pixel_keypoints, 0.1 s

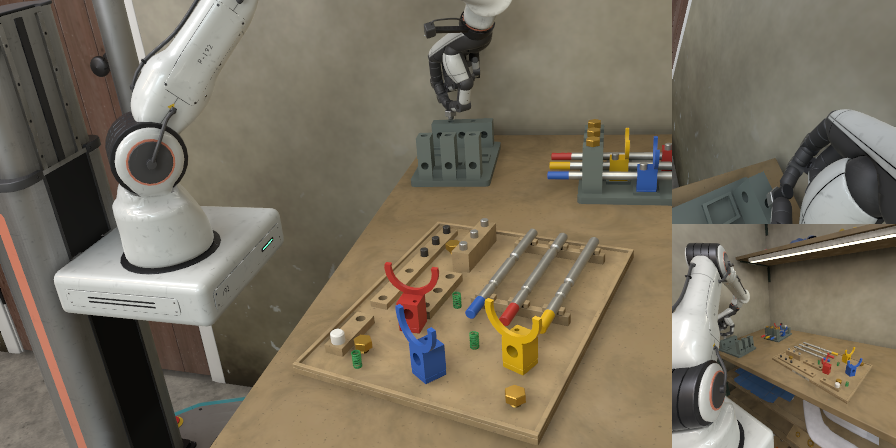R 241 -235 1488, 13 88 45, -31 -40 86, 2, tips 24 49 154, 26 82 156, 9 64 89, -14 60 79, -31 59 73. Base. Camera 541, -13 -90 -42

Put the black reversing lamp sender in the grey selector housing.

R611246501616334503613330499t501507498i501493497m500500500r500500500l501500500 B500500500
